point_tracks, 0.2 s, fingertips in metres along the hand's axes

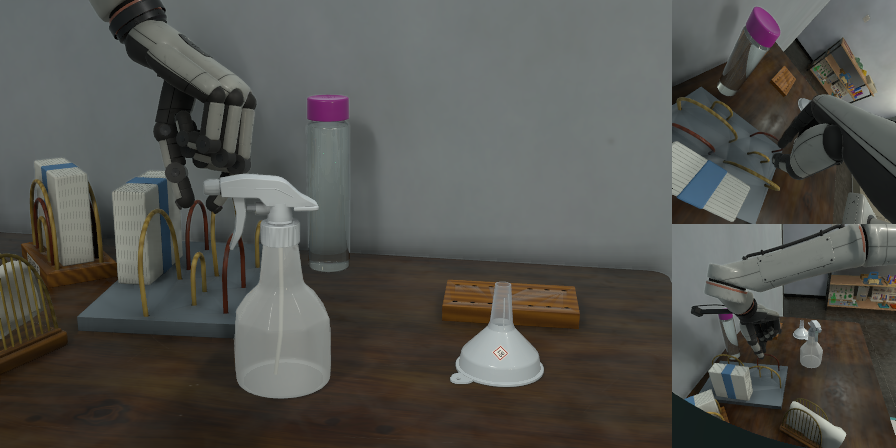R -156 -35 1070, -10 99 11, 99 11 -13, 2, tips 21 49 176, 23 84 178, 9 62 105, -14 57 94, -30 56 84. Camera 400, -1 -96 -27
0: (208.0, 87.9, 1.057)
1: (190.3, 191.7, 1.071)
2: (208.9, 193.8, 1.069)
3 thumb: (0.021, 0.049, 0.176)
4 index: (0.023, 0.084, 0.178)
5 middle: (0.009, 0.062, 0.105)
6 ring: (-0.014, 0.057, 0.094)
7 little: (-0.030, 0.056, 0.084)

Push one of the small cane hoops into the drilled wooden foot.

0: (207.9, 99.6, 1.060)
1: (189.0, 202.8, 1.074)
2: (208.4, 205.0, 1.072)
3 thumb: (0.022, 0.048, 0.177)
4 index: (0.022, 0.084, 0.178)
